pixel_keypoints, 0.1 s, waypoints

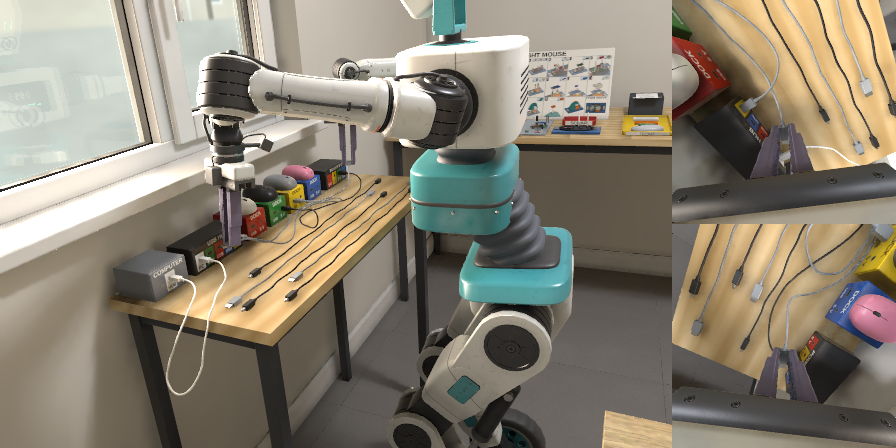R 37 -190 1582, 4 88 47, -100 0 10, 15. L -220 31 1136, -1 96 28, 64 22 -74, 15. Base. Camera 471, -9 -93 -36

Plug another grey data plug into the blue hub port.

R504351468507412470501413464 L399422491401507500401502494 B500500500
